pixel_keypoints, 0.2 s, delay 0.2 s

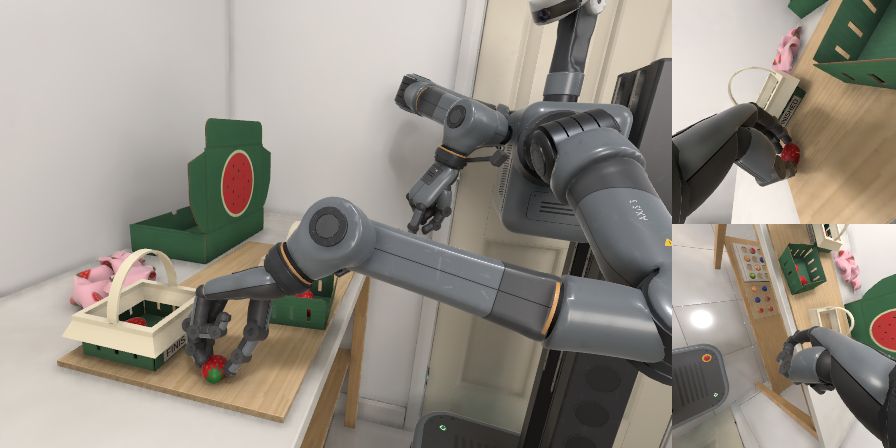R 209 9 741, 26 78 57, -92 39 -11, 0, tips 35 77 94, 30 110 120, 6 40 65, -13 37 59. L -148 167 440, -31 95 -5, 91 28 -30, 23, tips 16 -25 123, 25 -68 125, 6 -62 124, -13 -40 61. Base. Camera 1141, 7 -96 -27

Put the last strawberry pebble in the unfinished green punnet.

R591433500t500500500i500500500m500500500r500500500 L422519503401661508382648498t502491498i499508498m500502499r500499496 B500500500
